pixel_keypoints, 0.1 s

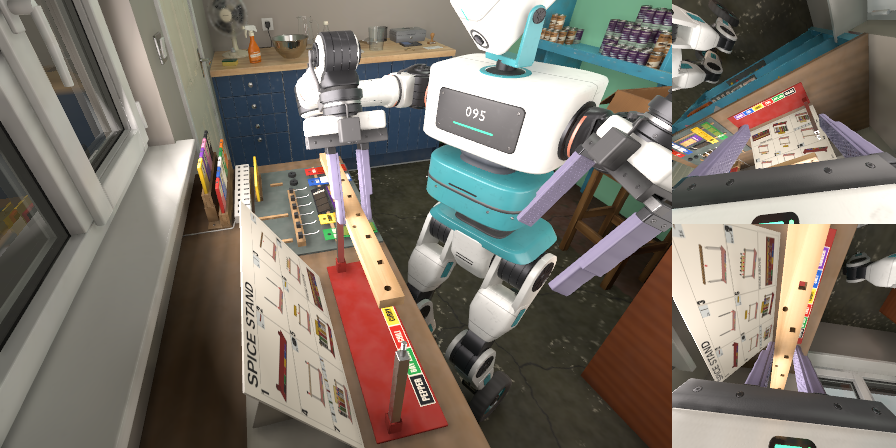R 31 -16 614, 12 97 23, 98 -15 15, 34. L 280 30 477, -39 71 59, -13 59 -79, 128. Base. Camera 664, -3 -80 -60

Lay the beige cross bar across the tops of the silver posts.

R520413473521521476533518468 L783427500 B500500500
